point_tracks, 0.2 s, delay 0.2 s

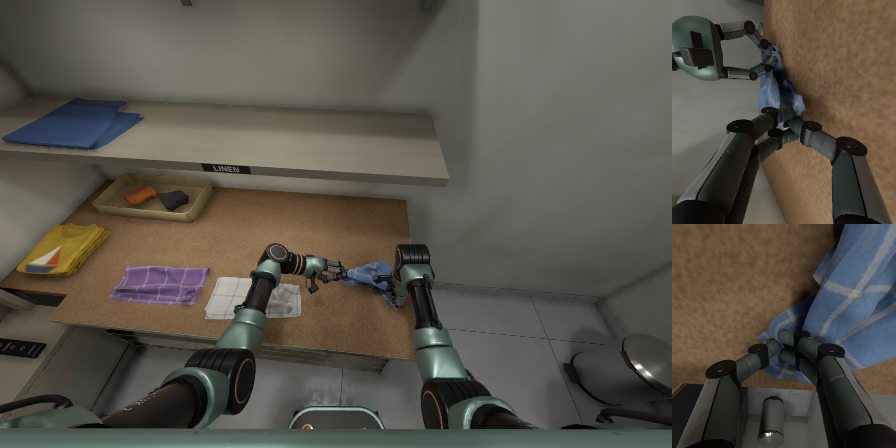R 186 231 819, -2 62 78, -6 -78 62, 0, tips 0 -13 145, 12 1 147, -12 2 146. L 25 161 809, 84 27 47, -52 59 61, 0, tips 0 14 143, 12 3 145, -12 11 140. Base. Head 0 50. Camera 1593, 0 -64 -77
0: (400.7, 277.4, 0.725)
1: (393.1, 297.4, 0.813)
2: (391.9, 291.4, 0.825)
3: (0.000, -0.013, 0.145)
4: (0.012, 0.001, 0.147)
5: (-0.012, 0.002, 0.146)
10: (309.3, 266.5, 0.753)
11: (341.1, 275.0, 0.815)
12: (344.5, 272.0, 0.803)
13: (0.000, 0.014, 0.143)
14: (0.012, 0.003, 0.145)
15: (-0.012, 0.011, 0.140)
base: (0.000, 0.000, 0.000)
head: (0.002, 0.871)

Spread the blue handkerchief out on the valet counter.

0: (400.5, 277.4, 0.724)
1: (392.9, 297.4, 0.812)
2: (391.7, 291.5, 0.824)
3: (0.000, 0.011, 0.133)
4: (0.012, -0.019, 0.136)
5: (-0.012, -0.014, 0.137)
10: (309.4, 266.5, 0.753)
11: (341.2, 275.0, 0.815)
12: (344.6, 272.0, 0.803)
13: (0.000, -0.003, 0.134)
14: (0.012, 0.019, 0.136)
15: (-0.012, 0.017, 0.136)
